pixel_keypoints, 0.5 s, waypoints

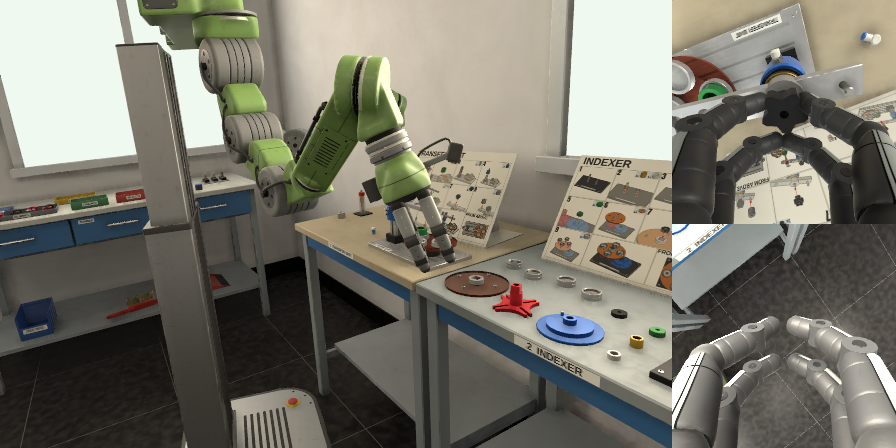R 138 44 624, 41 91 10, -15 17 -97, 4, tips 18 -10 147, 18 10 147, -18 10 147, -18 -10 147. L 194 -114 1393, 12 96 27, -14 -25 96, 21, tips 20 17 147, 18 -20 146, -18 -7 143, -18 5 142. Base. Camera 455, -8 -96 -26

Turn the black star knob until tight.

R564428501596542497597548504t500500500i500500499m500500499r500500500 L557387500560443494561445505t499486494i502520493m500507497r500493496 B500500500
